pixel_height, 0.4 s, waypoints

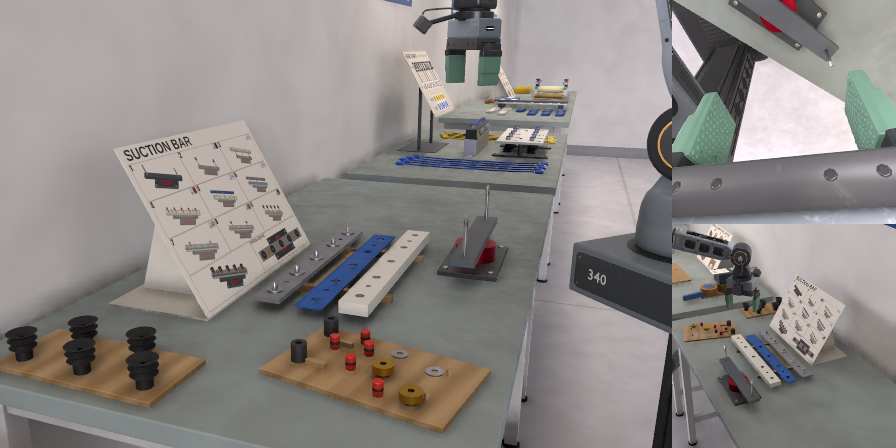R 251 55 1223, 0 100 0, -40 0 91, 91. Base. Camera 416, 0 27 96, 100 0 0

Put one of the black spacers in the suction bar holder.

R442111305500511501446 B500500500
